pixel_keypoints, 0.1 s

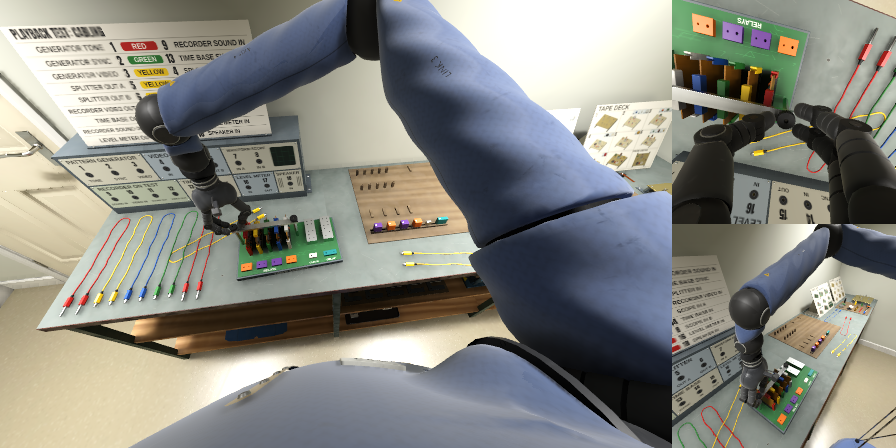R -335 3 726, 0 61 79, -94 28 -21, 23, tips 0 -23 176, 15 22 178, -15 22 178. Base. Head -7 52. Camera 713, 0 -62 -79

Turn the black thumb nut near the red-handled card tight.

R381460500403492509389506491t500499500i500500500m500500500 B500500500
